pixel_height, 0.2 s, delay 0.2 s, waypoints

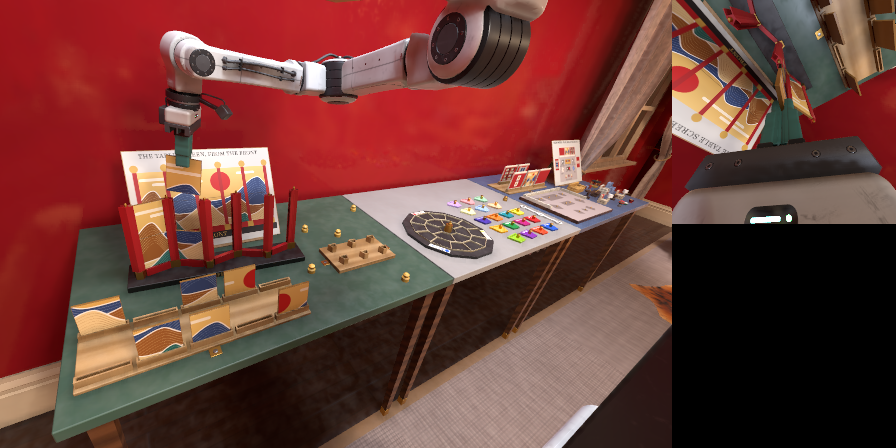R -325 257 703, -10 99 -1, 13 0 -99, 4. Base. Camera 570, 6 47 88, 99 -13 0

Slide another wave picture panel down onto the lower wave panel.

R184163304500500500496 B500500500
